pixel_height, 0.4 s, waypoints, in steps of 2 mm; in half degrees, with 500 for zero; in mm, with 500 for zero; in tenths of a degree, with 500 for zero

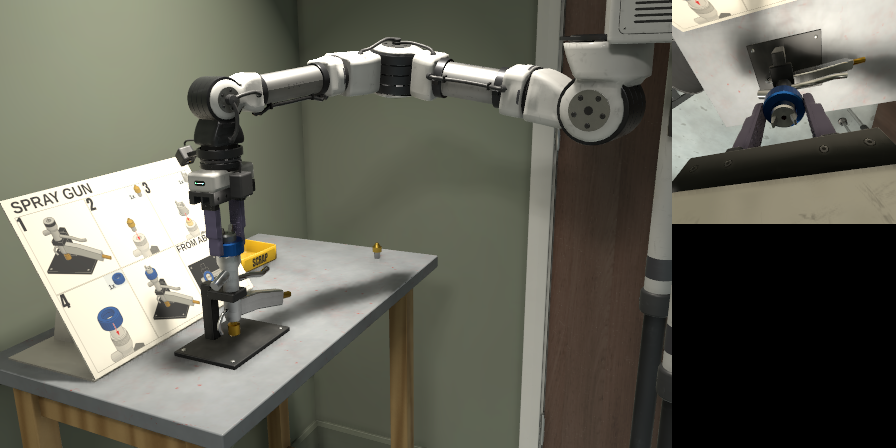R -181 306 1029, 0 100 0, 44 0 90, 49. Base. Camera 1284, -1 26 96, 100 3 0

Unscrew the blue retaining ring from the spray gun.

R226242489499395501485 B500500500
